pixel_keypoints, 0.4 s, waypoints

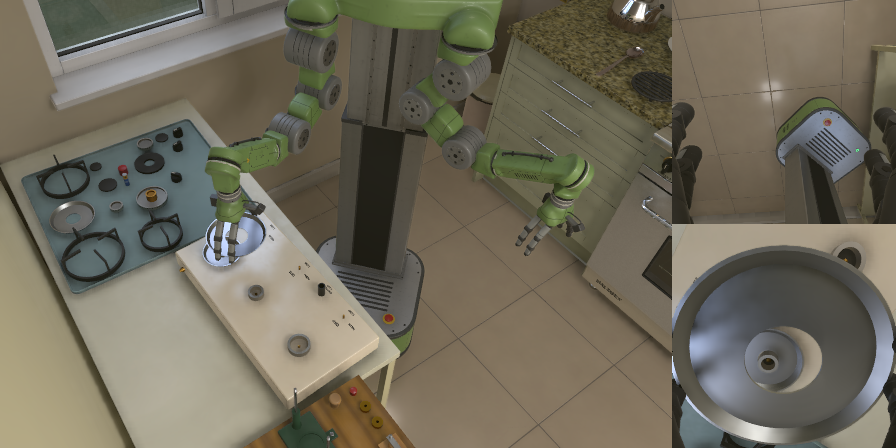R -263 30 1610, 0 68 74, -26 71 -65, 126, tips 20 -83 141, 18 82 142, -18 83 141, -18 -83 141. L 580 38 1693, -3 66 75, -88 34 -32, 126, tips 18 74 147, 18 -74 147, -18 -74 147, -18 74 147. Base. Camera 2235, 3 -66 -75

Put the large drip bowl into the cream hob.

R413489446424506451410572446t499525508i501460509m501462509r501541510 L719475500685532500726505500 B500500500
